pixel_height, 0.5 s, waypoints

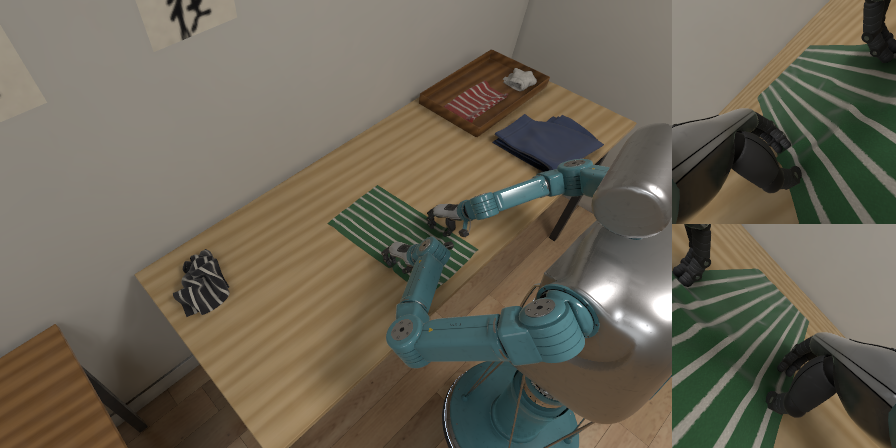R 321 1209 946, -2 100 2, -71 -3 70, 36, tips 16 24 123, 21 74 125, 4 78 124. L 176 1209 803, -1 100 2, 71 2 -70, 33, tips 16 -26 123, 21 -72 125, 4 -77 124. Base. Camera 1223, -1 78 63, 100 2 0

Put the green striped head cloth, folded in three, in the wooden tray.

R437228014501500501475t501514498i500488499m500489499 L397264013500500501479t501489498i500510498m500511499 B500500500
